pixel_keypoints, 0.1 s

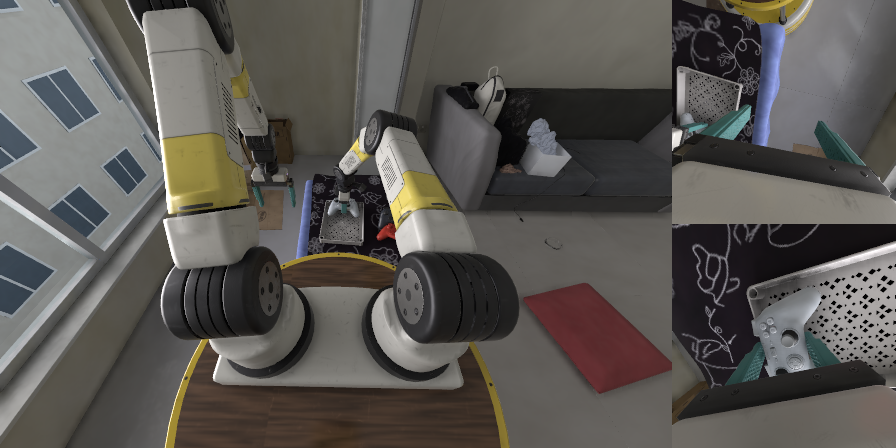R 43 -98 1121, 2 45 89, -8 89 -45, 67. L -221 -80 849, 0 67 74, -100 -1 1, 110. Camera 840, 0 -67 -75

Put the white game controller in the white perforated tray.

R508452507508463504507481510 L434428500424467500458467500
